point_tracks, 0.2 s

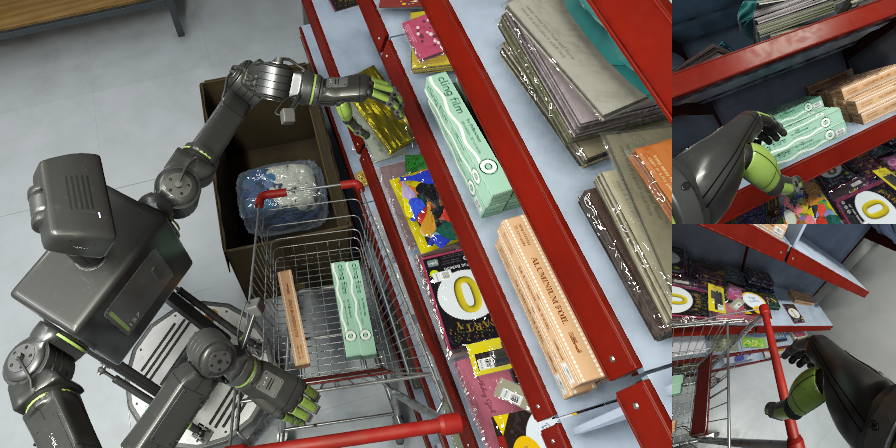R -81 312 1094, 10 40 91, 88 38 -27, 73, tips 15 3 124, 21 90 125, 4 91 125, -13 91 121, -28 93 108. L 90 -200 1157, 65 54 54, -76 43 48, 66, tips 15 -6 124, 21 -87 125, 4 -87 125, -12 -88 122, -27 -90 109. Camera 2256, -2 -46 -89
0: (279.5, 379.5, 0.985)
1: (270.6, 378.2, 1.107)
2: (313.3, 400.9, 1.082)
3: (0.015, 0.003, 0.124)
4: (0.021, 0.090, 0.125)
5: (0.004, 0.091, 0.125)
6: (-0.013, 0.091, 0.121)
7: (-0.028, 0.093, 0.108)
10: (341.5, 81.3, 1.093)
11: (363.2, 133.0, 1.178)
12: (398.0, 110.5, 1.136)
13: (0.015, -0.006, 0.124)
14: (0.021, -0.087, 0.125)
15: (0.004, -0.087, 0.125)
16: (-0.012, -0.088, 0.122)
17: (-0.027, -0.090, 0.109)

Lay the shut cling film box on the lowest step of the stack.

0: (279.9, 379.5, 0.985)
1: (270.8, 378.2, 1.107)
2: (313.6, 400.9, 1.082)
10: (337.5, 81.3, 1.092)
11: (358.9, 133.3, 1.178)
12: (393.9, 111.0, 1.136)
16: (-0.013, -0.088, 0.122)
